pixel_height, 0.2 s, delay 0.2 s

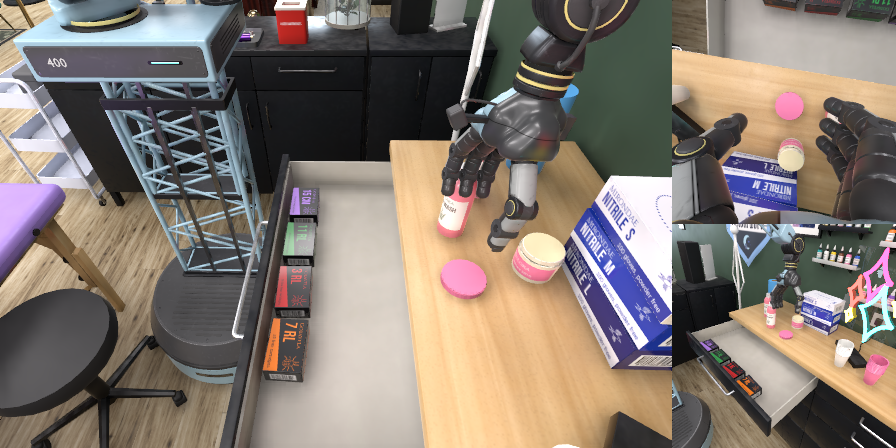R 213 389 407, -14 98 -12, -8 11 99, 99, tips 0 -63 176, 30 60 178, 0 60 178, -30 60 178. Camera 700, -1 72 70, 100 1 0

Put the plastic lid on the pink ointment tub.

R477234249512512483501t500500500i500500500m500500500r500500500
